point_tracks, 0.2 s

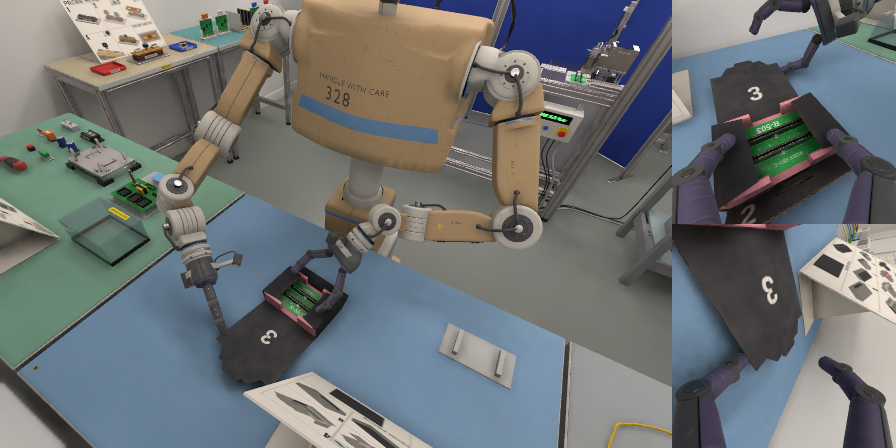R -228 210 663, 40 90 -18, 30 -31 -90, 82, tips 0 -50 146, 0 48 147. L -66 145 763, -75 66 7, -50 -63 60, 106, tips 0 58 146, 0 -64 144. Base. Camera 682, 6 -72 -69
0: (202.0, 272.2, 0.685)
1: (221.5, 328.4, 0.709)
2: (221.0, 327.0, 0.617)
3: (0.000, -0.050, 0.146)
4: (0.000, 0.048, 0.147)
10: (345.2, 251.7, 0.755)
11: (294.7, 266.6, 0.801)
12: (319.1, 307.1, 0.726)
13: (0.000, 0.058, 0.146)
14: (0.000, -0.064, 0.144)
base: (0.000, 0.000, 0.000)

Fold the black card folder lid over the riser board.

0: (202.5, 269.0, 0.695)
1: (222.9, 326.6, 0.703)
2: (220.5, 318.1, 0.616)
3: (0.000, -0.048, 0.146)
10: (345.7, 255.1, 0.762)
11: (297.6, 271.7, 0.807)
12: (318.2, 307.3, 0.740)
13: (0.000, 0.059, 0.146)
14: (0.000, -0.058, 0.146)
